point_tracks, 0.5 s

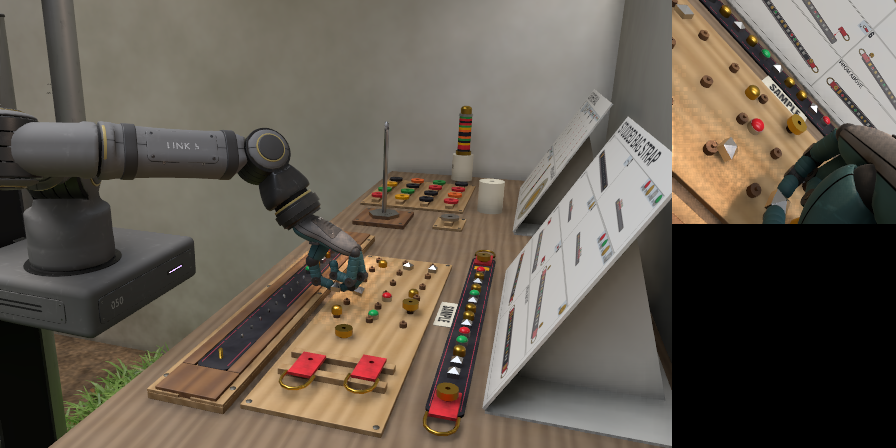R 2 96 846, -1 96 28, 94 10 -31, 3, tips 15 26 90, 16 48 92, 5 36 56. Base. Camera 1140, 1 -96 -28
0: (337.3, 209.0, 0.812)
1: (328.9, 290.2, 0.850)
2: (344.4, 292.4, 0.843)
3: (0.015, 0.026, 0.090)
4: (0.016, 0.048, 0.092)
5: (0.005, 0.036, 0.056)
base: (0.000, 0.000, 0.000)

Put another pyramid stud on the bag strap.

0: (302.5, 197.4, 0.882)
1: (296.7, 272.9, 0.919)
2: (308.9, 274.6, 0.913)
3: (0.016, 0.032, 0.088)
4: (0.016, 0.042, 0.089)
5: (0.005, 0.037, 0.053)
